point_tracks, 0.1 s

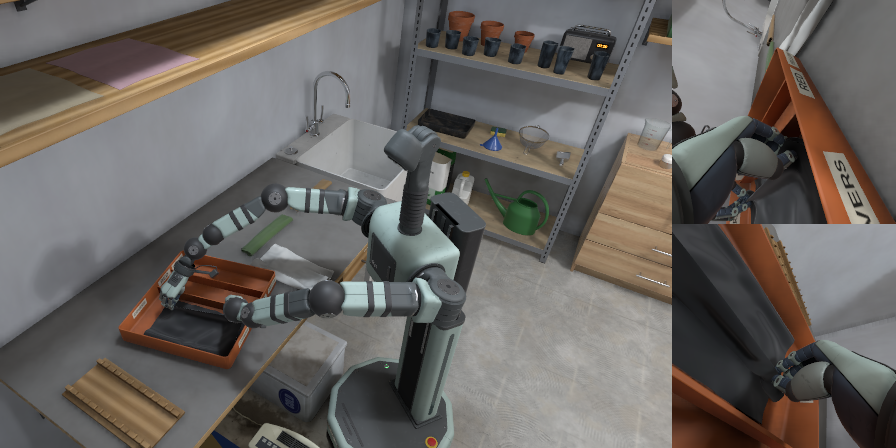R -523 256 1502, -29 72 63, -44 49 -76, 0, tips 14 40 102, 20 51 107, 3 45 105, -11 41 102. L -323 293 1470, -33 69 64, 6 69 -72, 0, tips 15 -40 101, 18 -50 106, 4 -46 104, -11 -42 103. Base. Camera 2039, 3 -78 -62
0: (174.9, 278.9, 1.426)
1: (174.1, 301.1, 1.510)
2: (169.7, 304.9, 1.494)
3: (0.014, 0.040, 0.102)
4: (0.020, 0.051, 0.107)
5: (0.003, 0.045, 0.105)
6: (-0.011, 0.041, 0.102)
10: (239.7, 293.5, 1.393)
11: (231.7, 319.0, 1.463)
12: (232.4, 313.6, 1.477)
13: (0.015, -0.040, 0.101)
14: (0.018, -0.050, 0.106)
15: (0.004, -0.046, 0.104)
16: (-0.011, -0.042, 0.103)
base: (0.000, 0.000, 0.000)

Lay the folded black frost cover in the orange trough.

0: (175.6, 279.2, 1.431)
1: (175.2, 300.7, 1.516)
2: (170.9, 304.6, 1.502)
3: (0.014, 0.050, 0.098)
4: (0.017, 0.037, 0.102)
5: (0.004, 0.041, 0.103)
10: (240.7, 293.6, 1.399)
11: (232.9, 318.3, 1.471)
12: (233.5, 312.9, 1.485)
13: (0.017, -0.064, 0.086)
14: (0.016, -0.027, 0.095)
15: (0.004, -0.038, 0.099)
16: (-0.010, -0.042, 0.102)
